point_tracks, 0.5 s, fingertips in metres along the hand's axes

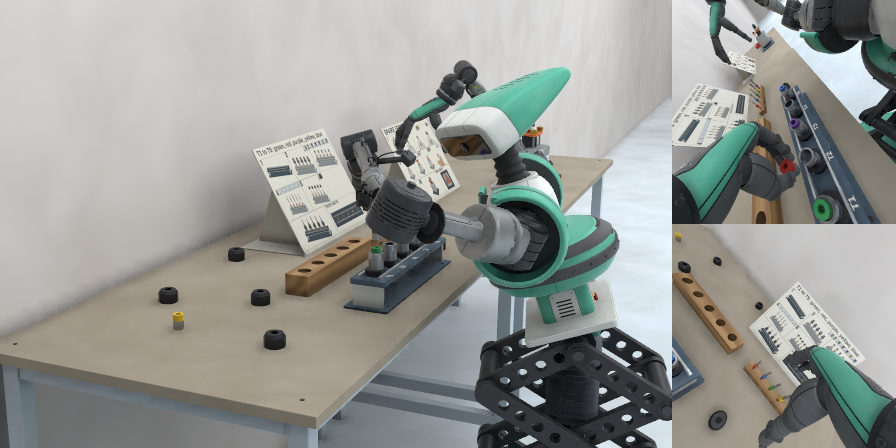R 225 -196 2491, 0 97 24, -99 -2 10, 96, tips 15 -12 123, 21 106 124, 4 106 125, -13 107 122, -28 104 102. L 91 2 2114, 0 97 25, -29 23 -93, 12, tips 14 -31 124, 24 -57 125, 6 -60 125, -10 -42 56, -22 -42 51. Base. Camera 1473, 0 -97 -24
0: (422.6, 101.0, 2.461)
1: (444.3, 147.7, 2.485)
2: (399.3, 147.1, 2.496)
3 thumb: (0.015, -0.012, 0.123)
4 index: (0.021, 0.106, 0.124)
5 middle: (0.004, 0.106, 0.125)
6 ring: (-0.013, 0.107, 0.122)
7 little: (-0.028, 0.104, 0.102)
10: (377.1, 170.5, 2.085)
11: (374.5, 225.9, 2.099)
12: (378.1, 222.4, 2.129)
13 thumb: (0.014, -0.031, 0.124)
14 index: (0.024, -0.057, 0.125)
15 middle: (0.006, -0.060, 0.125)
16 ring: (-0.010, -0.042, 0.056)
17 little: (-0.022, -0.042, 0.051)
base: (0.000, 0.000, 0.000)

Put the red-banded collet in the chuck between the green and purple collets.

0: (422.6, 100.7, 2.461)
1: (444.2, 147.5, 2.485)
2: (399.2, 146.8, 2.496)
10: (388.7, 171.4, 2.093)
11: (386.5, 225.8, 2.115)
12: (390.2, 223.7, 2.132)
13 thumb: (0.016, -0.046, 0.120)
14 index: (0.023, -0.049, 0.122)
15 middle: (0.006, -0.053, 0.122)
16 ring: (-0.010, -0.041, 0.057)
17 little: (-0.021, -0.041, 0.052)
